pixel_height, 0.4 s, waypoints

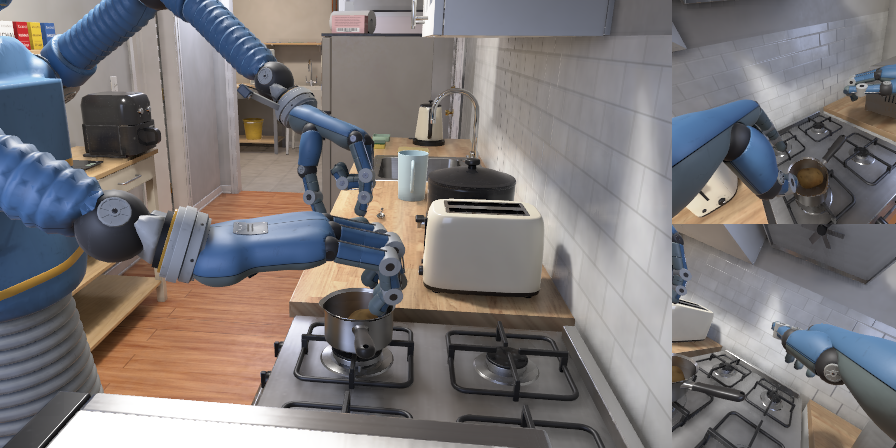R 14 351 686, 53 83 16, 84 -55 5, 0, tips 107 152 127, 41 129 168, 9 135 178, -24 126 169. L 9 304 1049, 6 92 -38, -92 20 34, 35, tips 26 -33 198, 26 -117 200, 11 -70 119, -19 -64 107. Camera 563, 0 31 95, 100 0 0

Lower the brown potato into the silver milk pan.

R345315211500500500500t500500500i500500500m500500500r500499500 L329186287501502503499t500500500i500500500m500500500r500500500
